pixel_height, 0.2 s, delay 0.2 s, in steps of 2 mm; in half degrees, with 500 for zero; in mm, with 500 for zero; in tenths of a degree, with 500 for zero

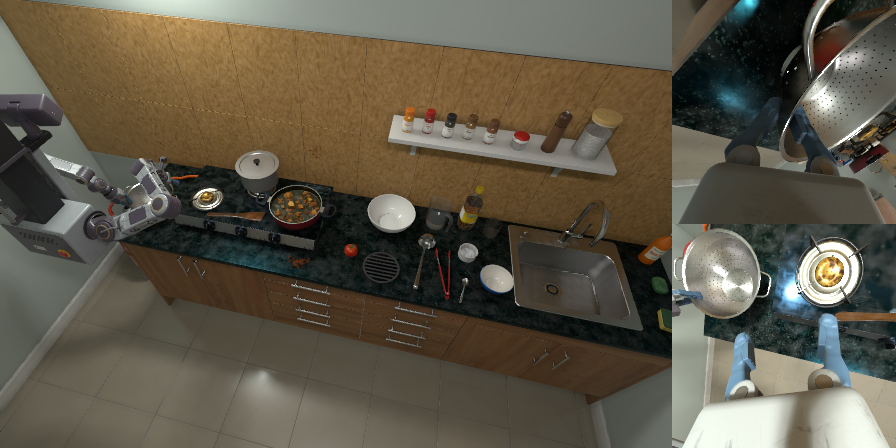R -771 1161 1211, -10 87 49, 98 0 20, 72. L -1079 1385 1302, 40 89 20, 80 -45 40, 4. Base. Camera 2336, 1 77 64, 100 -1 0

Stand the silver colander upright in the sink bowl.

R166183587 L119192511500500500496
